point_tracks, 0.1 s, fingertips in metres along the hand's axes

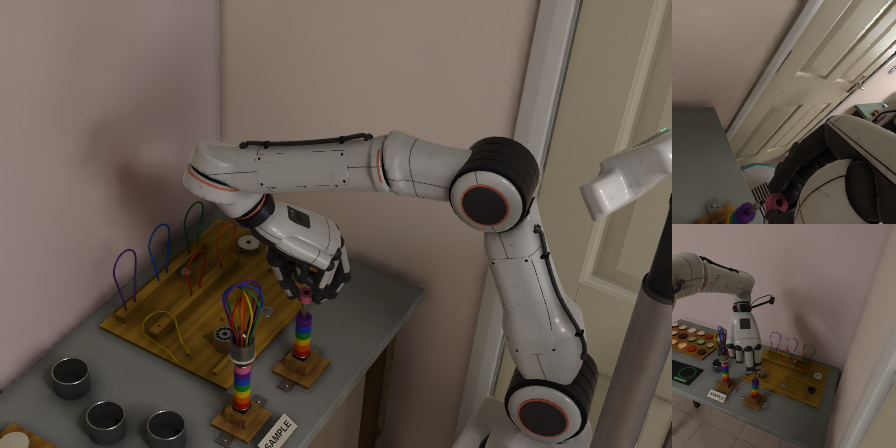R -50 105 1778, -4 77 63, 99 -3 10, 17, tips 22 48 177, 33 86 178, 9 87 178, -14 61 80, -31 59 72. Base. Camera 1395, 6 -78 -63
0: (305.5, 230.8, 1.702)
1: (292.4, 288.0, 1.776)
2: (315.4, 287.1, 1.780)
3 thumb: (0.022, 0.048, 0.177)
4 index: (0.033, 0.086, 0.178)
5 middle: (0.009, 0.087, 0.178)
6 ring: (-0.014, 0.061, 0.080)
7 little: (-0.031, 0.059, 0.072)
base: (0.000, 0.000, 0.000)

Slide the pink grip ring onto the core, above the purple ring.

0: (303.4, 226.7, 1.713)
1: (296.3, 284.6, 1.787)
2: (310.3, 283.9, 1.789)
3 thumb: (0.022, 0.061, 0.173)
4 index: (0.032, 0.081, 0.176)
5 middle: (0.009, 0.080, 0.176)
6 ring: (-0.014, 0.062, 0.079)
7 little: (-0.030, 0.059, 0.072)
